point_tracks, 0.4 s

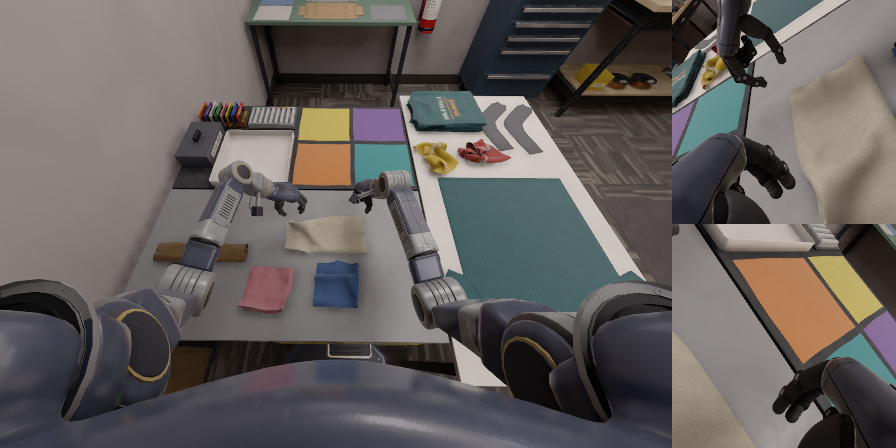R 98 -68 828, 3 56 83, -41 -75 53, 39, tips 15 20 125, 23 73 126, 6 74 125, -10 40 66, -21 39 59. L -152 -44 803, 0 49 87, -95 28 -16, 40, tips 15 -19 125, 24 -74 125, 6 -74 125, -10 -40 66, -22 -39 59. Base. Head 0 60. Camera 1531, 0 -50 -87
0: (364.6, 180.1, 0.729)
1: (366.2, 209.9, 0.813)
2: (358.4, 198.4, 0.843)
3: (0.015, 0.020, 0.125)
4: (0.023, 0.073, 0.126)
5: (0.006, 0.074, 0.125)
6: (-0.010, 0.040, 0.066)
7: (-0.021, 0.039, 0.059)
10: (284.7, 188.9, 0.698)
11: (282.8, 212.7, 0.798)
12: (299.6, 208.0, 0.808)
13: (0.015, -0.019, 0.125)
14: (0.024, -0.074, 0.125)
15: (0.006, -0.074, 0.125)
16: (-0.010, -0.040, 0.066)
17: (-0.022, -0.039, 0.059)
base: (0.000, 0.000, 0.000)
head: (0.002, 1.048)

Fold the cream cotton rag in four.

0: (357.3, 183.0, 0.729)
1: (361.1, 211.4, 0.815)
2: (350.6, 201.2, 0.842)
3: (0.015, 0.019, 0.125)
4: (0.023, 0.074, 0.126)
10: (290.8, 195.2, 0.695)
11: (287.9, 218.0, 0.795)
12: (305.0, 214.1, 0.803)
14: (0.023, -0.074, 0.126)
17: (-0.021, -0.039, 0.060)
head: (0.004, 1.047)
